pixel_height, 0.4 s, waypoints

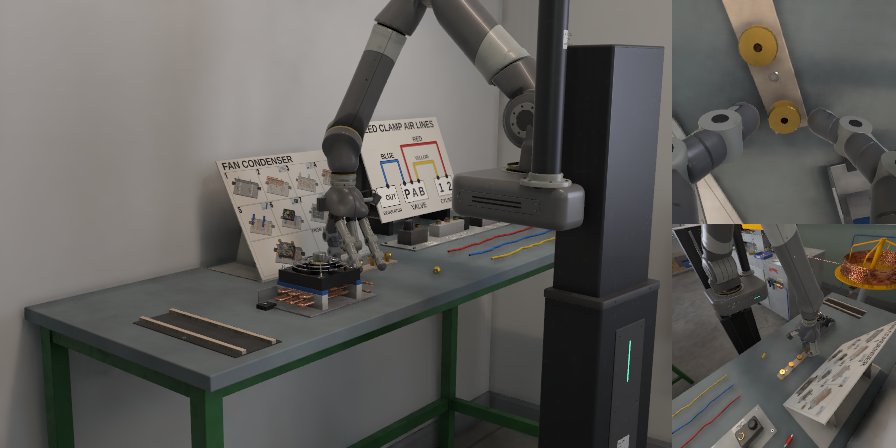R 15 428 1827, 0 100 0, 48 0 -88, 35, tips 0 -31 176, 30 123 158, 0 28 178, -30 124 157. Base. Camera 466, 0 18 98, 100 0 0

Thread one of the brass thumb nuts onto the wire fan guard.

R342259038500500500478t500512500i500502498m500488500r500501500 B500500500
